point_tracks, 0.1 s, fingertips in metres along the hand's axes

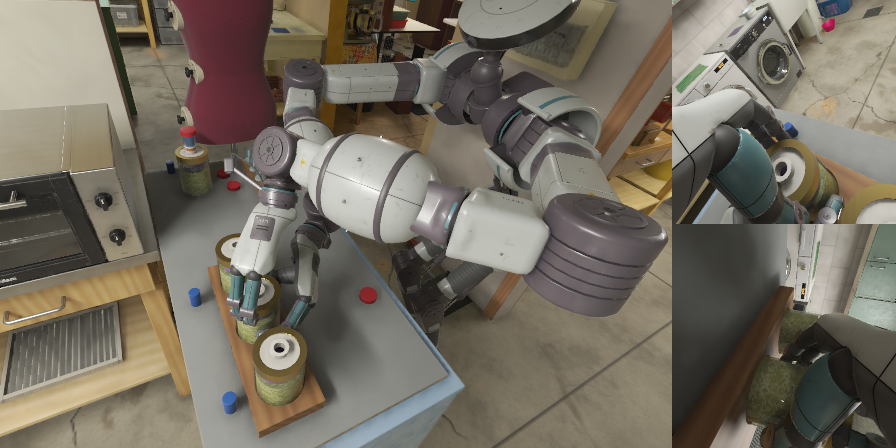R -149 176 693, -83 56 -5, 45 61 -65, 79, tips 22 8 153, 34 108 154, 9 107 154. L -146 122 644, -11 76 64, 14 -63 77, 83, tips 21 -5 154, 34 -108 155, 9 -108 155. Camera 673, 11 -76 -64
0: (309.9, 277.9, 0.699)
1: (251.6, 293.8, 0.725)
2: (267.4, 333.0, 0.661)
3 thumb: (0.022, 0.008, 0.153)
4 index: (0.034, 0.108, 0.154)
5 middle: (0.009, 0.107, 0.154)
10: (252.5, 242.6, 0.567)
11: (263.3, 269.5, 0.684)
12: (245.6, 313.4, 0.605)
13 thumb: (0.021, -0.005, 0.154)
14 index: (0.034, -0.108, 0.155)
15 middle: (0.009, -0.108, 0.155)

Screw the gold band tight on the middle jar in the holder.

0: (310.0, 277.8, 0.699)
1: (252.7, 296.4, 0.720)
2: (266.2, 329.7, 0.666)
3 thumb: (0.023, 0.038, 0.150)
4 index: (0.032, 0.092, 0.154)
5 middle: (0.008, 0.092, 0.152)
10: (252.5, 242.5, 0.567)
11: (263.9, 270.0, 0.683)
12: (245.2, 312.4, 0.606)
13 thumb: (0.022, -0.006, 0.154)
14 index: (0.034, -0.107, 0.155)
